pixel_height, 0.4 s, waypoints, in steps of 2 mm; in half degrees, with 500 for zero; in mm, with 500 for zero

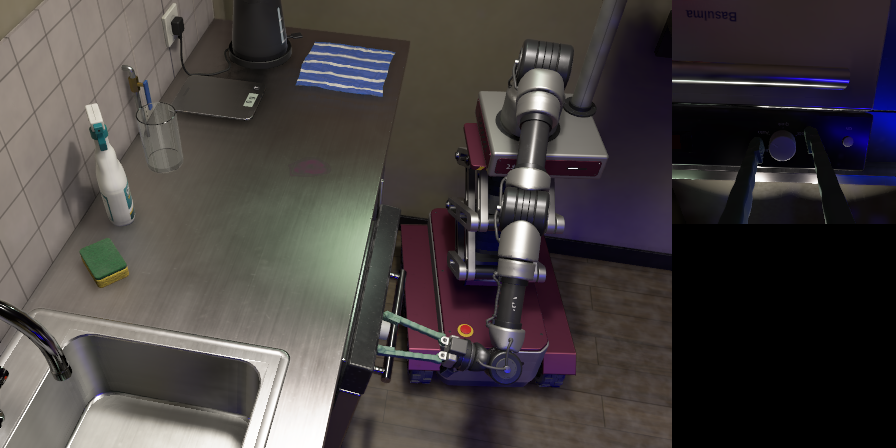R 133 1185 871, -97 -17 18, -22 24 -95, 62. Camera 1940, 2 70 71, 100 -2 0

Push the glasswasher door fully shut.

R378330379500499497500
